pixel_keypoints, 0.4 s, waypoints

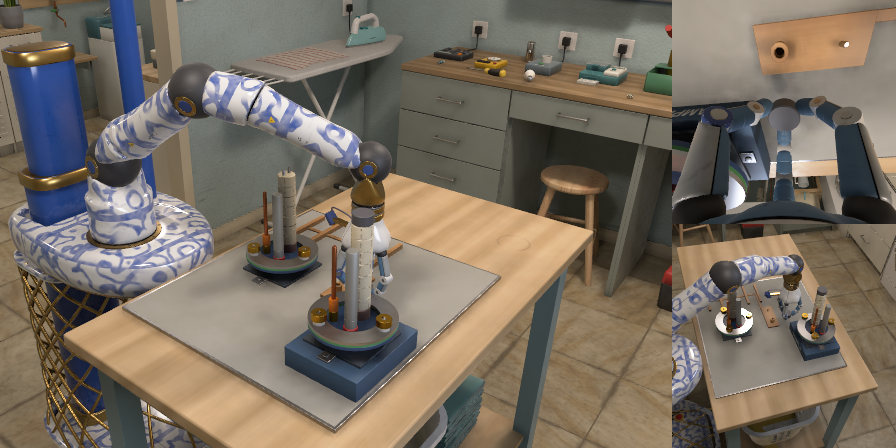R 53 120 1225, -3 90 44, 96 -10 26, 29, tips 0 -23 146, 20 11 146, -20 12 146. Base. Camera 1538, 1 -90 -45

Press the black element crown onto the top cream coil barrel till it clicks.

R504425509493514510510510508t500519491i477487487m523486486 B500500500
